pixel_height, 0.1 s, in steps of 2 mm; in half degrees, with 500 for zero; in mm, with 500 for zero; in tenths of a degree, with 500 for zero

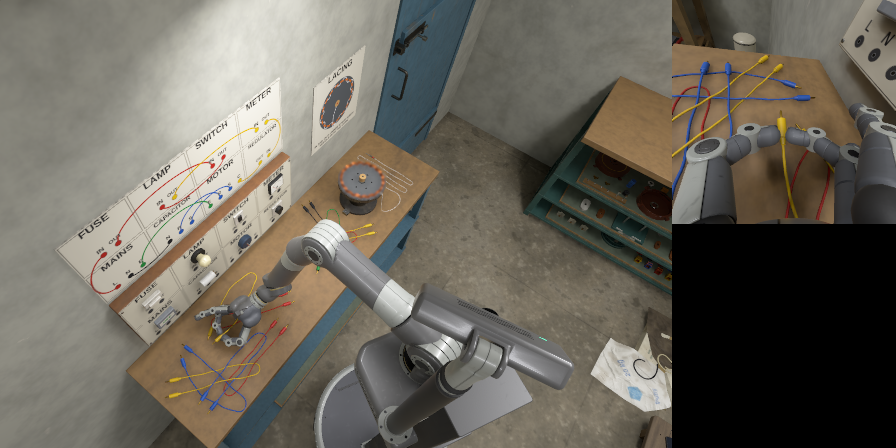R -286 1514 478, -69 52 -51, -66 -16 73, 5, tips 0 -17 158, 30 94 176, 0 12 160, -30 102 174. Base. Camera 2381, 6 85 53, 100 -7 0

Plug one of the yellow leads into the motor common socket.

R221331451495506505495t500509495i500500500m500489494r500497501 B500500500
